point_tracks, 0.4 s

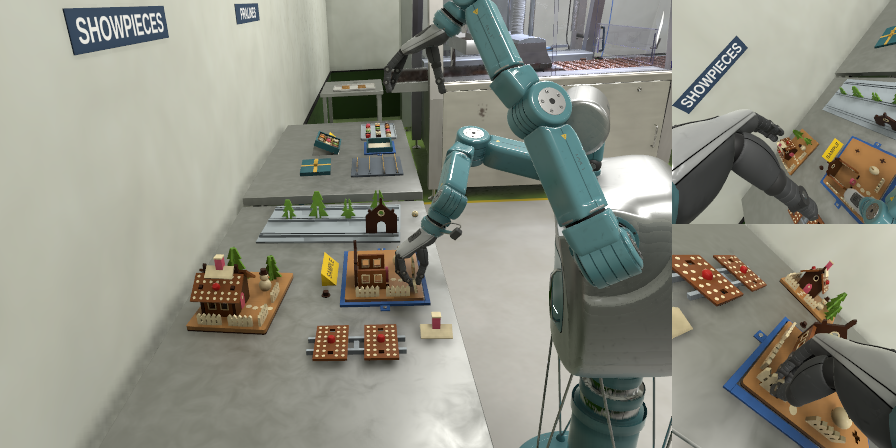R 201 145 1350, 14 93 33, -99 11 10, 2, tips 16 39 124, 21 55 125, 4 55 125. L 180 -309 1181, 0 91 41, 95 13 -29, 96, tips 15 12 123, 21 -106 124, 4 -106 125. Base. Camera 711, -6 -92 -39
0: (408.9, 236.3, 1.311)
1: (417.3, 278.9, 1.349)
2: (408.9, 279.7, 1.351)
3: (0.016, 0.039, 0.124)
4: (0.021, 0.055, 0.125)
5: (0.004, 0.055, 0.125)
10: (418.3, 29.6, 1.132)
11: (440.8, 87.5, 1.164)
12: (389.7, 84.8, 1.197)
13: (0.015, 0.012, 0.123)
14: (0.021, -0.106, 0.124)
15: (0.004, -0.106, 0.125)
base: (0.000, 0.000, 0.000)

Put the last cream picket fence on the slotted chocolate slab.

0: (417.8, 238.4, 1.305)
1: (418.7, 281.0, 1.350)
2: (410.9, 280.8, 1.351)
3: (0.017, 0.048, 0.121)
4: (0.021, 0.048, 0.123)
5: (0.004, 0.052, 0.123)
